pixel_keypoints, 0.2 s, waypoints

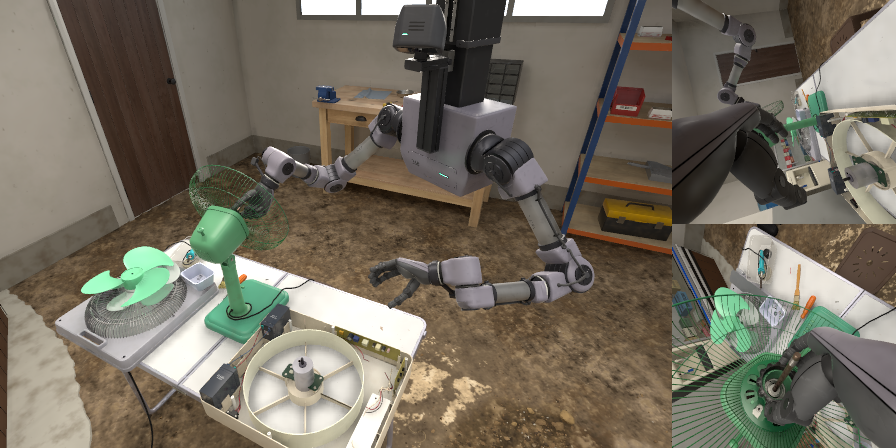R -325 -31 1256, -62 57 -54, -14 59 79, 36, tips 15 12 124, 24 81 125, 5 45 63, -12 43 56, -28 41 51. L 129 186 1046, -80 60 -1, 41 53 -74, 75, tips 15 -2 124, 25 -92 125, 5 -92 125, -15 -92 121, -37 -91 108. Base. Camera 1021, -3 -85 -53

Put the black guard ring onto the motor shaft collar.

R426458496398481501399493491t503518498i499483497m500500501r500500500l501499501 L581561499556620496537583502t500501500i500500500m500500500r500500500l500500500 B500500500
